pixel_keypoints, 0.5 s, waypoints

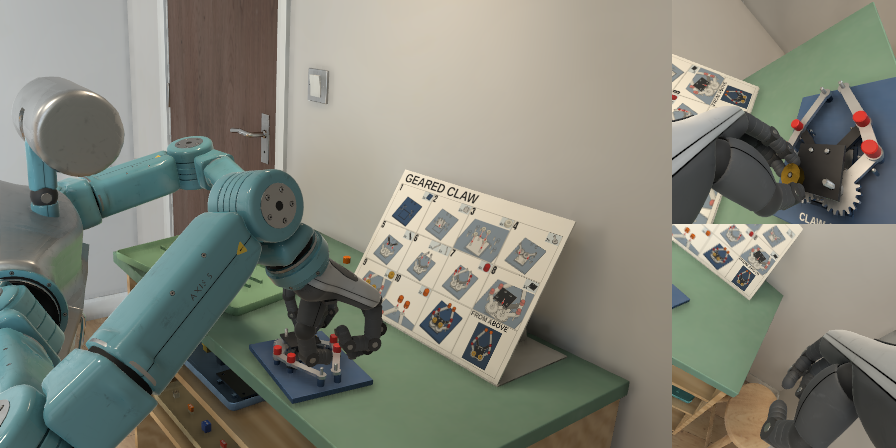R 5 155 734, -4 95 30, 90 -10 43, 8, tips 18 30 107, 18 63 108, 6 43 74. L -50 175 1169, -4 95 30, -95 -13 27, 16, tips 14 -31 124, 25 -61 126, 6 -61 124. Base. Camera 574, 5 -95 -30

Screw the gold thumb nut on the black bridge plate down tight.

R508556499t500499500i500500500m500500500 L473552500469643504472651496t502481494i497512496m500507497 B500500500
